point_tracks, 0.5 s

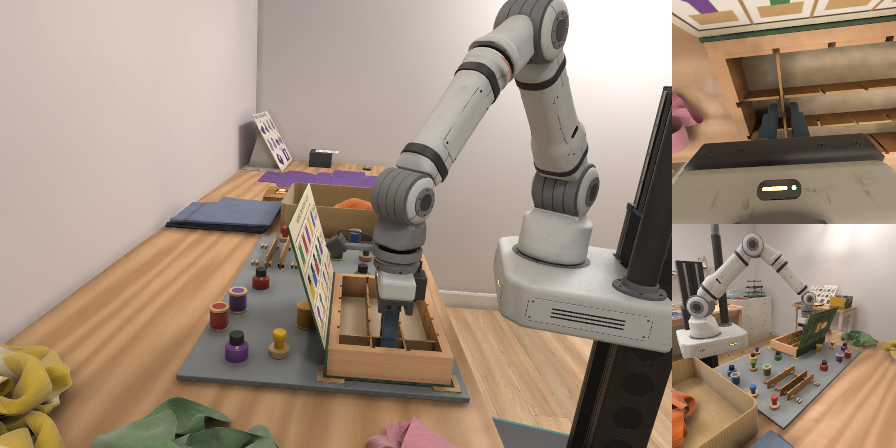R 77 175 695, -7 95 29, 4 -29 96, 17. Camera 402, 7 -96 -29
0: (394.4, 265.7, 0.661)
1: (387.1, 346.6, 0.678)
2: (385.5, 333.6, 0.713)

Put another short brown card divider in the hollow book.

0: (396.4, 245.0, 0.653)
1: (388.7, 327.2, 0.671)
2: (386.1, 314.9, 0.706)
